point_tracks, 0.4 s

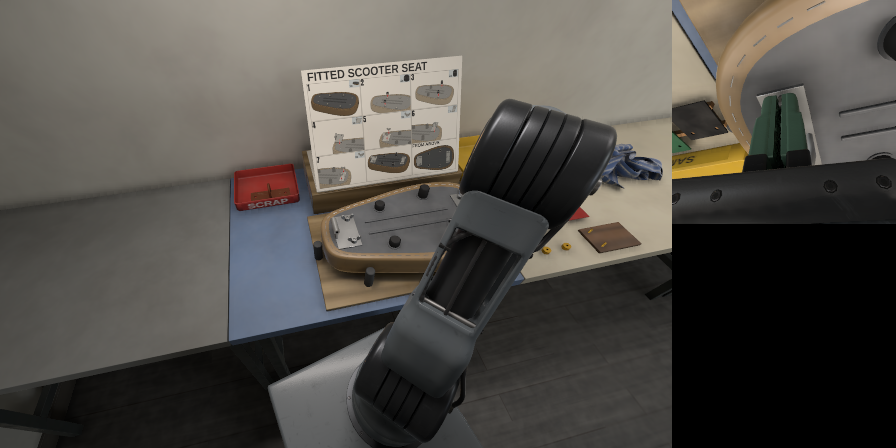R 343 -16 708, -1 64 77, -99 9 -9, 2. Base. Camera 647, 0 -64 -77
0: (502.0, 178.0, 0.615)
1: (484.3, 216.0, 0.708)
2: (475.4, 216.8, 0.707)
base: (0.000, 0.000, 0.000)

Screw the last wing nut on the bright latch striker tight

0: (502.0, 177.8, 0.616)
1: (492.8, 220.0, 0.701)
2: (467.2, 212.9, 0.714)
